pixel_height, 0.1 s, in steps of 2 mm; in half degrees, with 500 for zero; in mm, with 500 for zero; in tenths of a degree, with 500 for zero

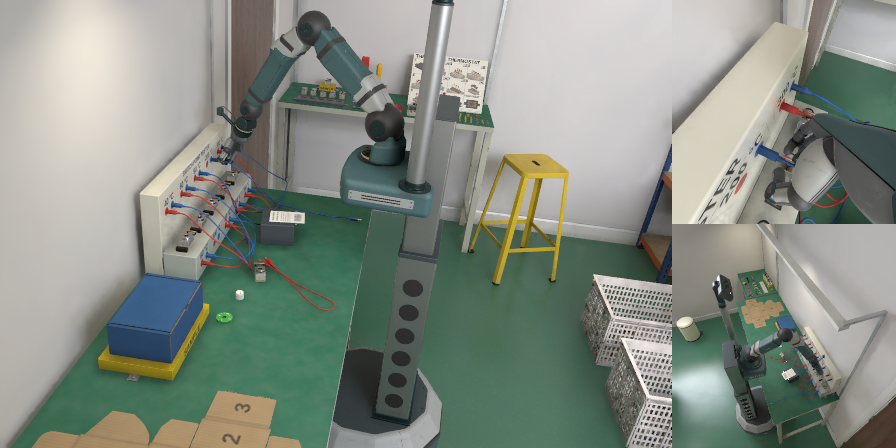R -326 842 1954, -49 76 -41, 11 53 84, 13, tips 17 27 106, 17 67 108, 7 43 75. Base. Camera 1824, 4 47 88, 100 -8 0

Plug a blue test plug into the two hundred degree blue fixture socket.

R220163493500500500501t500501499i500499499m500500500 B500500500
